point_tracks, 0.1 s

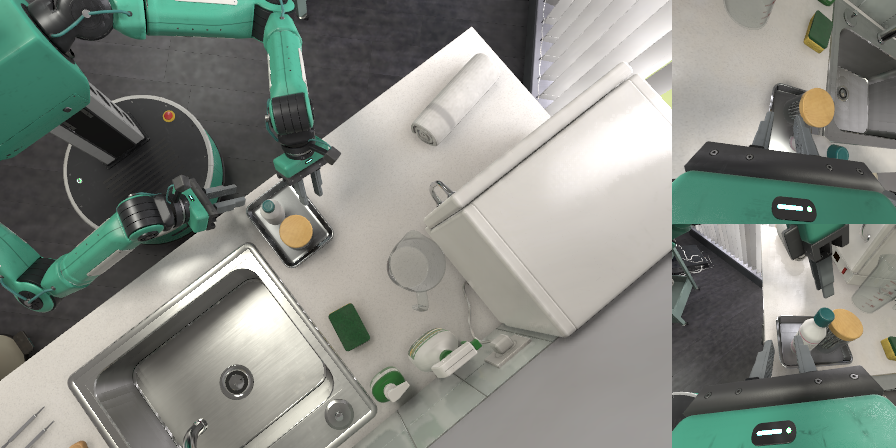R -223 -62 1063, 75 -24 62, 58 69 -43, 30. L -55 -65 1062, 14 70 71, -76 53 -37, 30. Camera 1162, 0 -14 -99
0: (182.7, 206.9, 0.989)
1: (228.6, 187.4, 1.074)
2: (239.7, 202.5, 1.053)
10: (299.4, 150.0, 0.977)
11: (301.0, 199.5, 1.053)
12: (318.6, 188.0, 1.071)

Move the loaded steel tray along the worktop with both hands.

0: (185.4, 208.1, 1.009)
1: (230.3, 188.9, 1.094)
2: (241.1, 203.8, 1.072)
10: (300.2, 152.5, 0.996)
11: (301.7, 200.9, 1.072)
12: (318.9, 189.6, 1.090)
